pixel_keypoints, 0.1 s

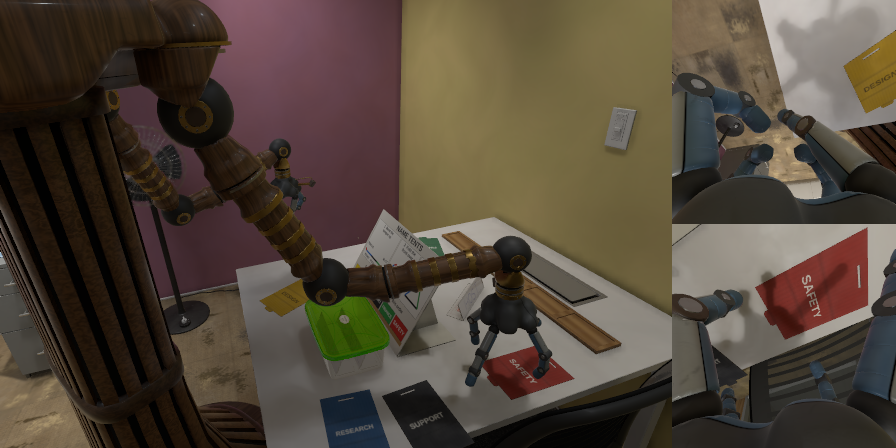R 422 325 971, 13 91 38, 60 24 -76, 143, tips 0 -85 179, 146 0 157, 0 78 179, -146 0 157. L -192 -18 1560, 5 91 42, 76 24 -60, 15, tips 0 0 179, 35 0 132, 0 -34 132, -34 0 132. Base. Camera 814, -5 -91 -42

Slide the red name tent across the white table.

R667635501640669501686722505t500508500i500500500m500488500r500500500 L448450500455494498447489502i500500500m500500500r500500500 B500500500
